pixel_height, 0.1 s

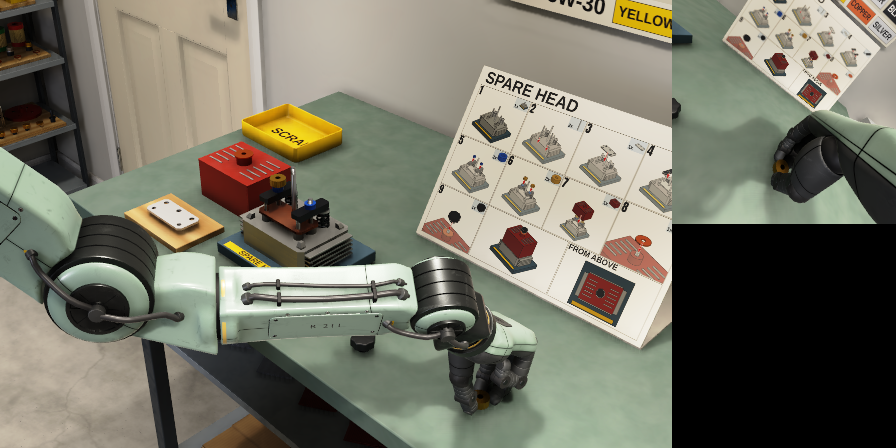R 183 766 811, 0 100 0, 72 0 69, 16, tips 20 38 148, 31 73 150, 8 74 149, -13 52 67. Base. Camera 785, 0 53 85, 100 0 0

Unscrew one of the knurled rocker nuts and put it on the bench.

R479394019500500500501t500499500i500501500m500501500r500500500
